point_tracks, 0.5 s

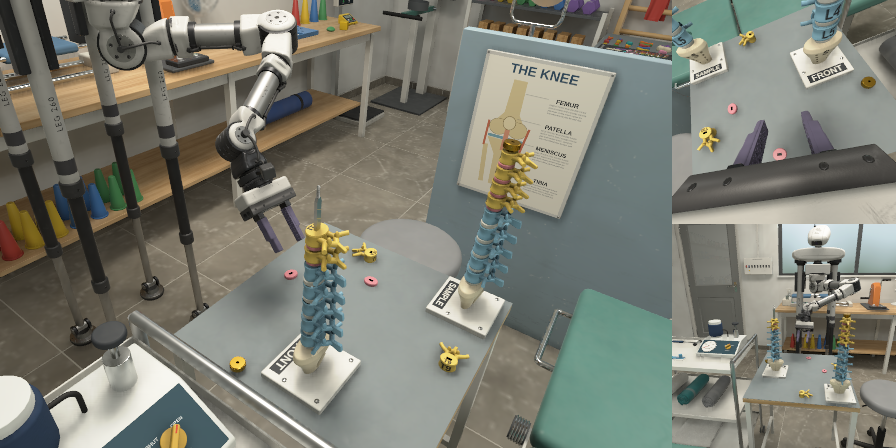R -97 33 930, 46 89 4, -69 38 -62, 48. Base. Camera 1407, 5 -83 -56
0: (259.0, 186.9, 0.926)
1: (299.2, 232.9, 0.951)
2: (274.0, 246.5, 0.909)
base: (0.000, 0.000, 0.000)

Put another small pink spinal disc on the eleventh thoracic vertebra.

0: (265.8, 206.6, 1.013)
1: (301.7, 249.2, 1.036)
2: (277.8, 261.7, 0.995)
